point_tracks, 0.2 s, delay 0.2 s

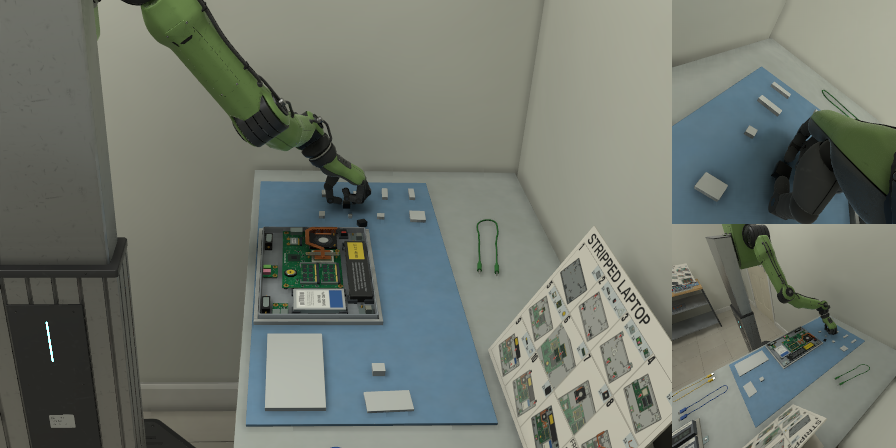R 25 -43 2031, -4 87 49, 100 1 6, 11, tips 17 29 107, 18 66 108, 6 43 74, -10 40 66. Base. Camera 978, 4 -87 -49
0: (348.3, 158.2, 1.972)
1: (339.1, 204.5, 2.030)
2: (352.2, 204.7, 2.032)
3: (0.017, 0.029, 0.107)
4: (0.018, 0.066, 0.108)
5: (0.006, 0.043, 0.074)
6: (-0.010, 0.040, 0.066)
base: (0.000, 0.000, 0.000)

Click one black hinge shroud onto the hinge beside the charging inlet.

0: (348.4, 158.2, 1.972)
1: (340.7, 204.5, 2.030)
2: (350.7, 204.7, 2.032)
3: (0.017, 0.034, 0.107)
4: (0.018, 0.061, 0.108)
6: (-0.010, 0.040, 0.067)
